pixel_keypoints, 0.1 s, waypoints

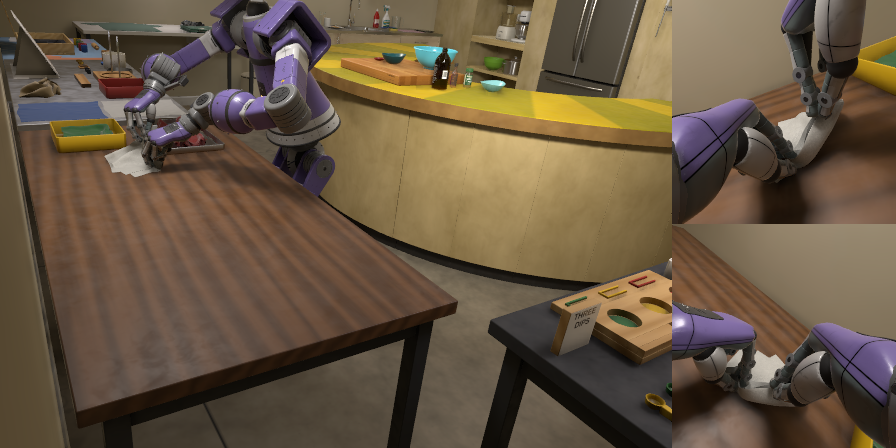R -554 -249 1543, -1 97 23, -56 19 -81, 0, tips 15 40 125, 24 47 125, 6 53 125, -10 42 58. L -517 -177 1526, -40 79 47, 76 0 65, 0, tips 16 -39 125, 24 -53 126, 7 -56 124, -10 -41 59. Base. Camera 1409, 8 -91 -41

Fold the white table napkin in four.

R304306499311370500305370500t501510497i499497499m500496498r500500500 L330347496322404495317403498t501486496i498507497m500504498r500499498 B500500500
